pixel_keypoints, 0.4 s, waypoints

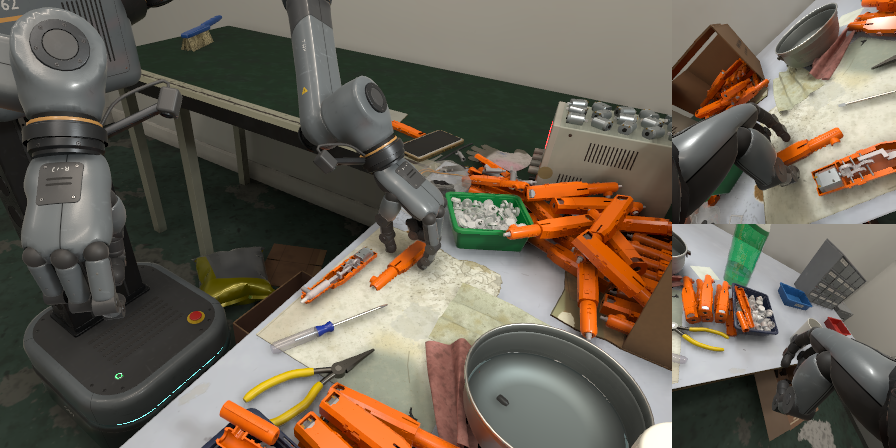R -214 70 437, -1 82 57, 18 56 -81, 10, tips 17 28 107, 26 64 109, 6 44 75, -13 40 66. L 108 40 682, 0 82 57, -85 -30 44, 24, tips 17 -19 124, 26 -74 125, 6 -44 75, -13 -40 67. Camera 1192, 2 -82 -57

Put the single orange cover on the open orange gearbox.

R238446500282589504275625496t500500500i499500500m500500500r500500500 L578439506556534507585551504t500500500i499500500m500500500r500500500
